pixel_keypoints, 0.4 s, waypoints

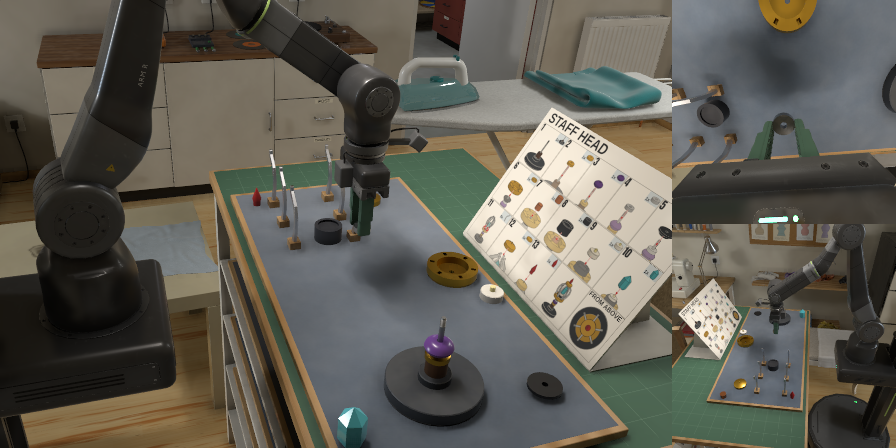R 40 -2 1099, -5 86 50, 30 49 -82, 28. Base. Camera 1539, 4 -87 -50

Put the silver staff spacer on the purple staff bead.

R572438361561541360567552378 B500500500
